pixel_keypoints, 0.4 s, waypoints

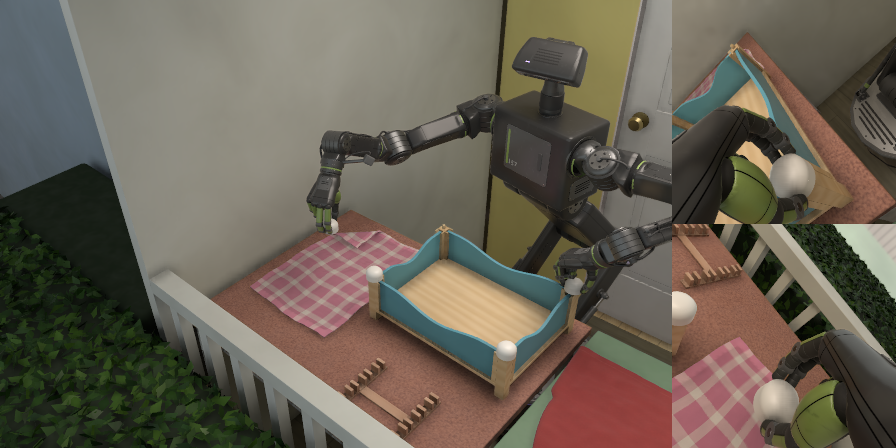R -16 1 1821, 5 83 55, -39 52 -76, 37, tips 14 19 124, 24 70 125, 7 71 125, -10 43 56, -22 41 51. L 594 149 1664, 3 81 59, 61 45 -65, 35, tips 16 -20 124, 24 -70 125, 6 -70 125, -10 -43 56, -22 -42 51. Base. Camera 1281, -6 -81 -58

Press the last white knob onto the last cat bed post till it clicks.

R491443500496493497490504503t502522495i499490498m499489496r500500500l501500501 L743538505741600508728588502t506453479i497526491m499525489r500500499l501501500 B500500500
